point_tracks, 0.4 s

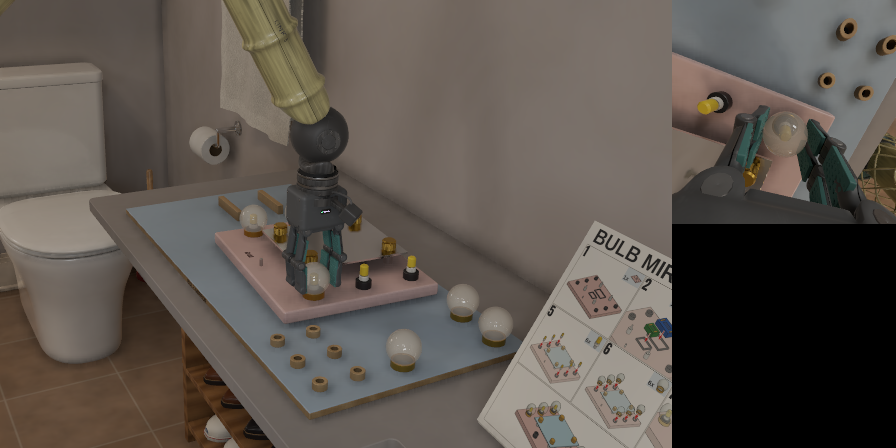R -35 80 1334, -5 92 38, -86 15 -48, 48. Camera 652, 4 -92 -38
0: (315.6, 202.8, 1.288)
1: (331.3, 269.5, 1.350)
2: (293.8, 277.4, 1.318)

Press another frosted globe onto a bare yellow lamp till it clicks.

0: (316.0, 201.2, 1.287)
1: (335.1, 267.4, 1.352)
2: (290.3, 276.7, 1.313)
